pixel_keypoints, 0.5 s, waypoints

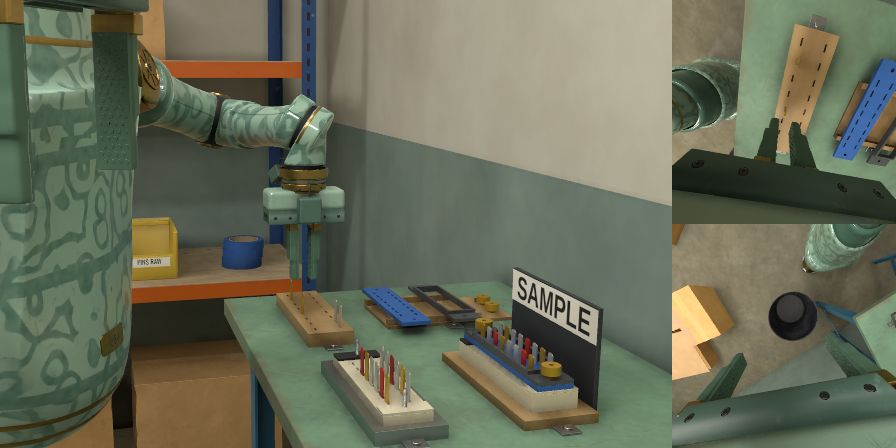R -130 -32 420, -1 98 18, 14 -18 97, 110. L -48 68 1256, -1 98 17, 96 -4 26, 16. Base. Camera 384, 1 -98 -18

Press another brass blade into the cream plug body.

R221088500166429499285385500 L455450561467563561444564561 B500500500
